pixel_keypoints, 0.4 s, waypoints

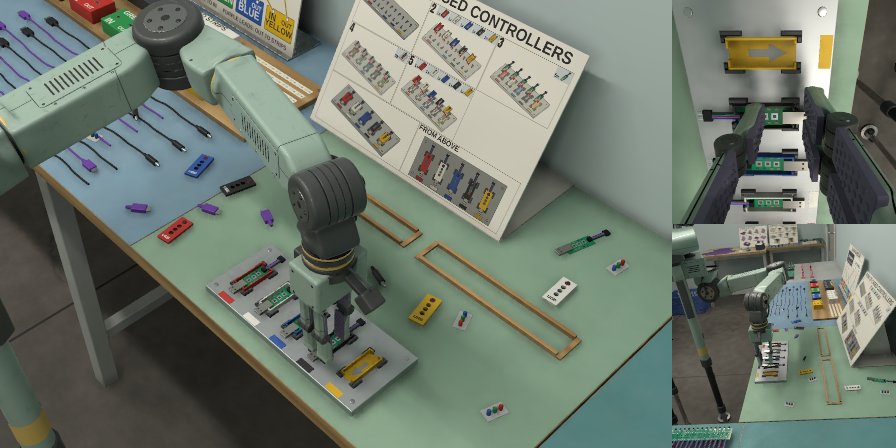R -8 144 1219, 1 72 69, -73 48 -49, 29. Base. Camera 1006, 0 -72 -69

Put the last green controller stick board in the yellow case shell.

R492570500 B516444501
